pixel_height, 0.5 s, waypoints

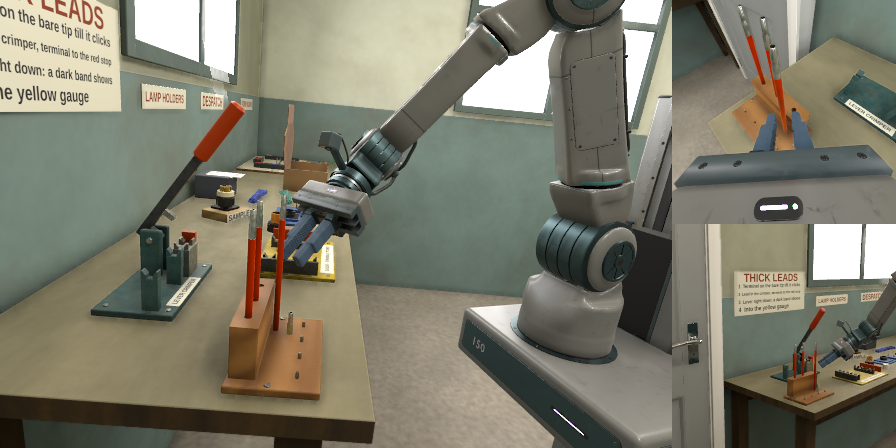R -40 194 551, -50 59 -64, -79 0 62, 20. Base. Camera 312, 2 26 97, 100 -10 0

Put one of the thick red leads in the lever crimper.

R279270099 B500500500
